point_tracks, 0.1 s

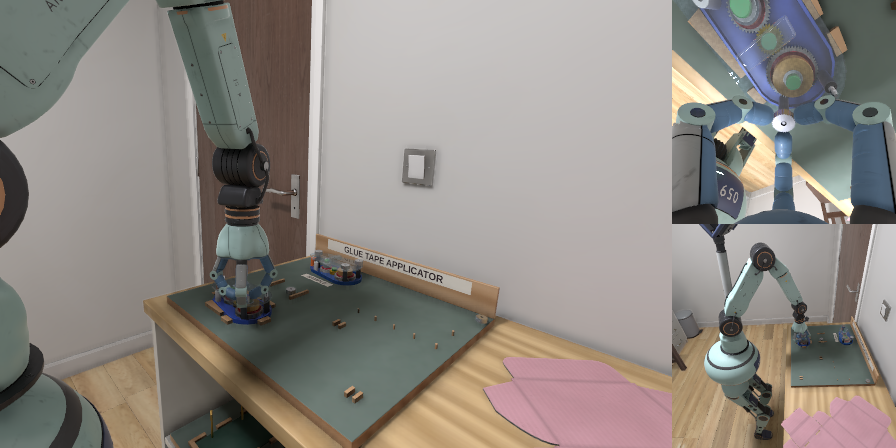R -172 143 664, -4 98 21, 94 11 -31, 23, tips 0 -20 132, 17 9 132, -17 9 132. Base. Camera 357, 4 -97 -23
0: (242.0, 237.6, 0.638)
1: (232.9, 298.0, 0.670)
2: (252.9, 302.1, 0.657)
3: (0.000, -0.020, 0.132)
4: (0.017, 0.009, 0.132)
5: (-0.017, 0.009, 0.132)
base: (0.000, 0.000, 0.000)

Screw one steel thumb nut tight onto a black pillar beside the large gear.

0: (242.4, 237.7, 0.638)
1: (230.9, 300.2, 0.661)
2: (255.4, 299.9, 0.666)
3: (0.000, -0.020, 0.133)
4: (0.017, 0.010, 0.133)
5: (-0.017, 0.010, 0.132)
